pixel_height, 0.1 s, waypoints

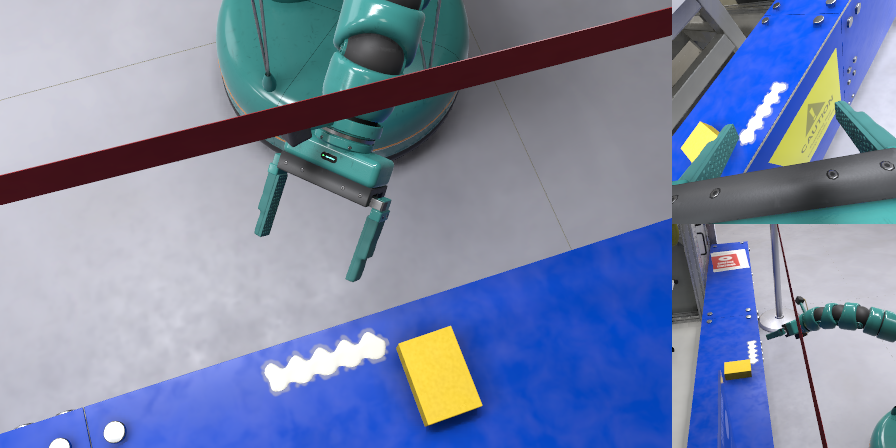R -23 739 233, -30 57 -77, -85 21 49, 110. Camera 830, 1 94 33, 100 -1 0

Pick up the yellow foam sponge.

R316256093501489502500
